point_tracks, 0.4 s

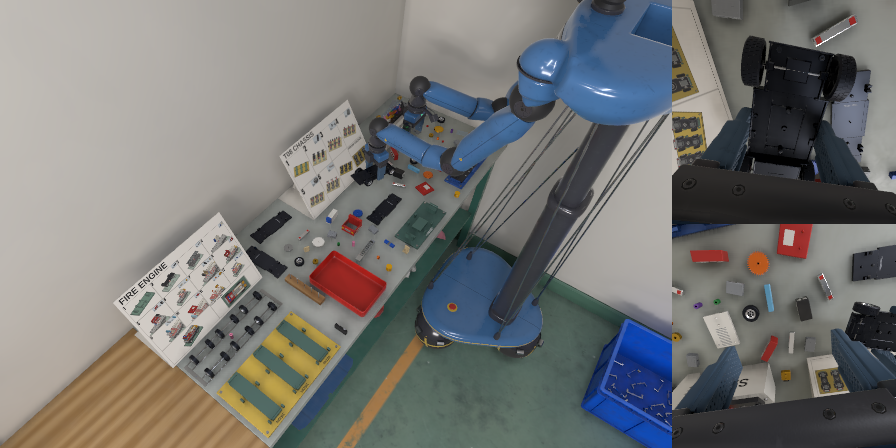R 304 -358 1863, 0 62 78, -60 63 -50, 94. L 157 -213 1881, 0 62 78, 56 65 -52, 65. Base. Camera 1444, 0 -62 -78
0: (415.0, 108.9, 1.770)
1: (418.3, 125.9, 1.892)
2: (403.5, 141.0, 1.835)
10: (376.0, 147.8, 1.787)
11: (380.2, 176.5, 1.859)
12: (367.6, 164.0, 1.903)
base: (0.000, 0.000, 0.000)

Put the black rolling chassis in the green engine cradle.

10: (378.2, 149.8, 1.774)
11: (377.8, 178.9, 1.844)
12: (374.4, 165.7, 1.891)
